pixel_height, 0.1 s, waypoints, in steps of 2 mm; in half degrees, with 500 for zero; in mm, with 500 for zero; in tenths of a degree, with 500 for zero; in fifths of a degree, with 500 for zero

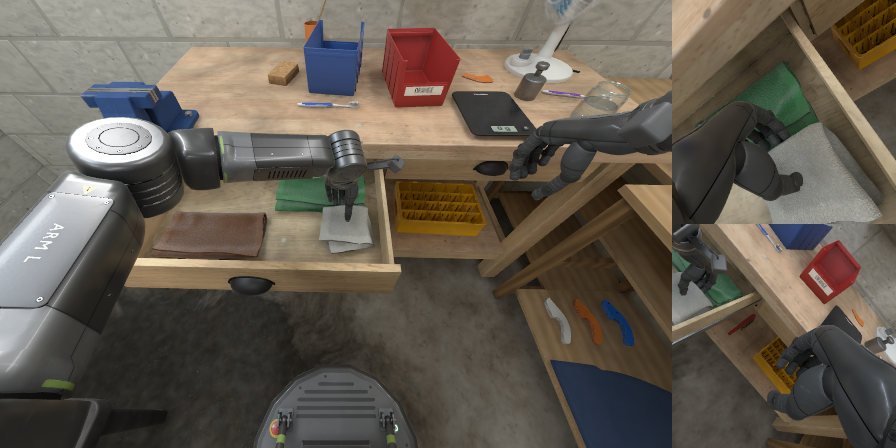R 316 288 293, -1 100 0, -29 0 96, 30, tips 15 24 125, 21 69 126, 4 69 126, -13 70 122, -27 72 109. L 28 502 411, 1 97 -24, 4 -24 -97, 45, tips 15 -17 125, 21 -76 125, 4 -76 125, -13 -77 121, -28 -79 109. Base. Head 0 46. Camera 1270, 0 81 59, 100 0 0

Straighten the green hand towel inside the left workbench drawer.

R529181490500501499501t500500500i500500500m500500500r500500500l499500500 L347201395499500500500t500500500i500500500m500500501r500500501l500500500 B500500500 E499500
